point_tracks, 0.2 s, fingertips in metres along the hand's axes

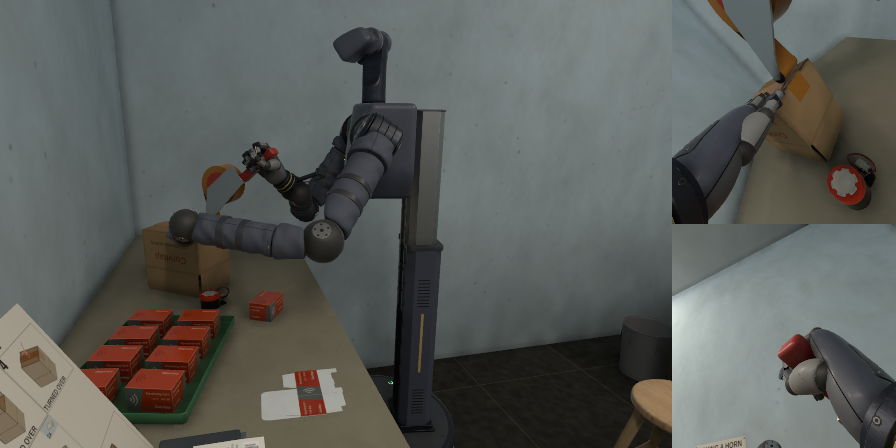R -213 -168 1111, -39 10 -91, -41 -91 8, 0, tips 19 60 107, 19 40 77, 4 27 75, -9 30 75, -19 26 73. L -385 94 1192, -16 80 58, 31 60 -73, 30, tips 56 -104 74, 27 -144 96, 4 -154 101, -18 -145 98, -40 -120 88. Base. Camera 1320, 1 -97 -25
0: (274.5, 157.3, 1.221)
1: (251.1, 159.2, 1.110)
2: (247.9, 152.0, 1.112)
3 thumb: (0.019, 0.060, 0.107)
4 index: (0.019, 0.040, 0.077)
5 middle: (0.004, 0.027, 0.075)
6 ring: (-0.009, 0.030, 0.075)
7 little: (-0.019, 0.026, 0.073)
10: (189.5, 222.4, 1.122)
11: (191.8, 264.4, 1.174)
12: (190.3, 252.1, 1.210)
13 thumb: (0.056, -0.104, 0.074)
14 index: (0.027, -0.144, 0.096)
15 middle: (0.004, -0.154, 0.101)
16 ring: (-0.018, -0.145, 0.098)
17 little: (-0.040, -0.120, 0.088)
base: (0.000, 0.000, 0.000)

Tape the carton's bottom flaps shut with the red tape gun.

0: (278.9, 159.7, 1.216)
1: (255.7, 161.5, 1.106)
2: (252.6, 154.3, 1.107)
3 thumb: (0.019, 0.077, 0.095)
4 index: (0.019, 0.036, 0.071)
5 middle: (0.004, 0.026, 0.068)
6 ring: (-0.008, 0.031, 0.071)
7 little: (-0.018, 0.025, 0.068)
10: (189.5, 223.9, 1.125)
11: (191.9, 264.4, 1.180)
12: (190.8, 256.0, 1.206)
13 thumb: (0.055, -0.104, 0.074)
14 index: (0.026, -0.140, 0.101)
15 middle: (0.004, -0.148, 0.107)
16 ring: (-0.017, -0.144, 0.099)
17 little: (-0.040, -0.123, 0.085)
